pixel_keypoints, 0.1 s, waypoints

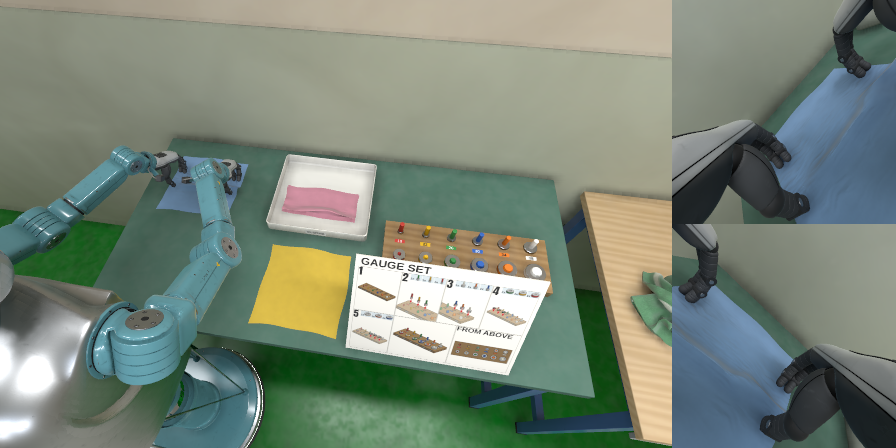R -356 -139 1236, 2 50 87, 18 -86 49, 43, tips 15 14 124, 21 71 125, 4 72 126. L -553 -170 1259, 3 50 87, -33 82 -46, 48, tips 15 -10 124, 21 -72 125, 4 -73 125. Base. Camera 1834, -2 -52 -86

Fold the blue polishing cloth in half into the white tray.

R387405503395447506400430501t501513499i500496499m500500500 L329393504340436506348419501t500496500i500502500m500501500 B500500500
